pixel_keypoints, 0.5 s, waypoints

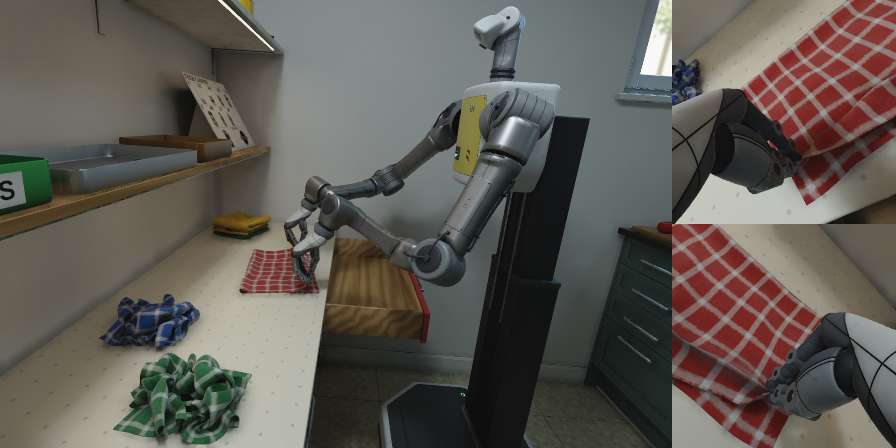R -142 82 1430, 14 94 30, -98 18 -12, 0, tips 18 45 134, 26 55 136, 5 53 136, -12 51 131. L -84 162 1153, 10 96 27, 99 -11 0, 0, tips 18 -49 133, 27 -58 136, 5 -54 135, -11 -52 132. Base. Camera 1313, 7 -96 -26

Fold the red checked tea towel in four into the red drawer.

R462495511468539510463539510t505537479i492476488m501487493r500500500 L472535505481588505472589505t504467481i492523489m501509495
